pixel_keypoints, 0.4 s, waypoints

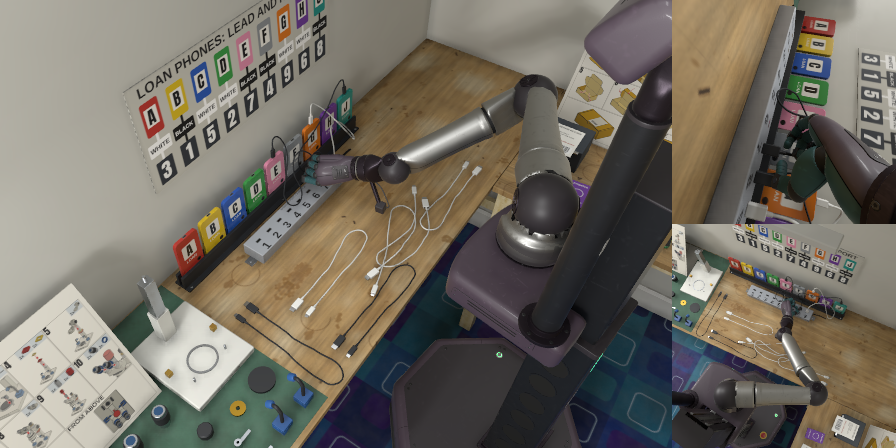R -52 -139 1563, -44 -25 86, -89 27 -37, 9, tips 18 30 106, 18 64 108, 6 43 74, -10 40 66, -21 39 60. Base. Camera 1168, 0 -65 -76

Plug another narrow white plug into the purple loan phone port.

R510428479496414482483419481t500500500i500501500m500500500r500500500l500500500
